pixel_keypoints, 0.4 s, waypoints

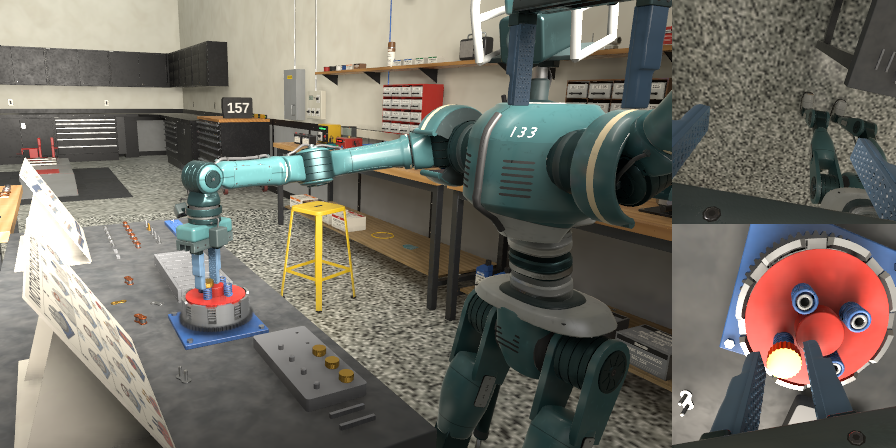R -259 113 1066, -1 97 23, 49 -20 85, 31. L 206 -115 463, -1 97 23, -46 -21 86, 110. Base. Camera 1355, 1 -97 -23

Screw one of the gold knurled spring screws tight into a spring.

R369495501373588500370576503 L749110500 B500500500
